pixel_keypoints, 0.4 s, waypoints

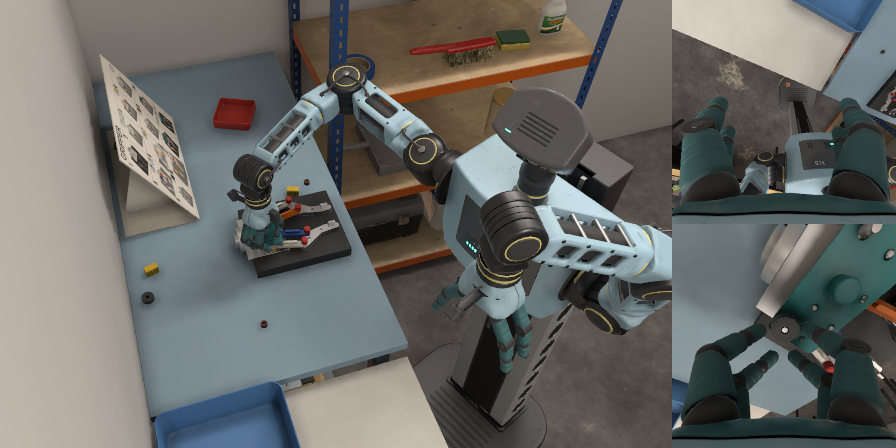R -170 40 1654, 4 69 73, 55 -62 55, 34, tips 17 -26 130, 19 25 131, -19 12 131, -19 -14 131. L 207 147 989, -2 65 76, -65 -59 48, 112, tips 19 66 131, 19 -66 131, -19 -66 131, -19 66 131. Base. Camera 1375, 2 -65 -76

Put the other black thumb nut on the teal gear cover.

R423471500423533501435515499t501502501i500500500m500514500r500489500 L658578500609607500677697500 B500500500
